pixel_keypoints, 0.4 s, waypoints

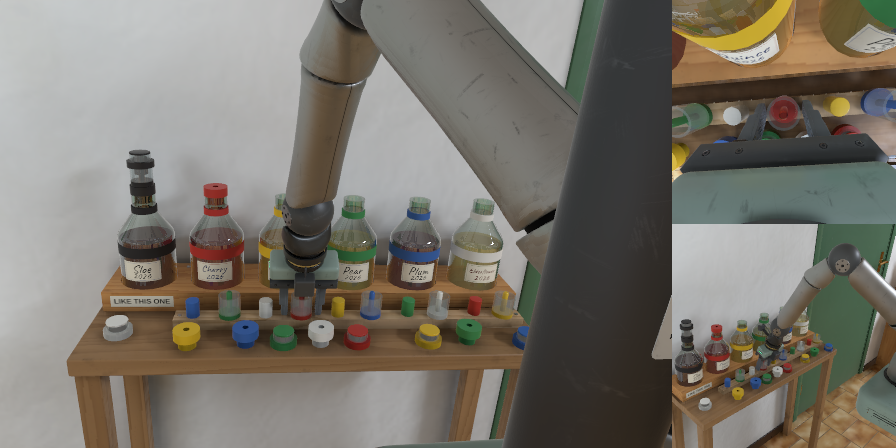R -62 147 875, -9 76 65, 99 2 12, 49. Base. Camera 1228, 6 -93 -35

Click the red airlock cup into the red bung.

R468550500450622501479622499 B500499500
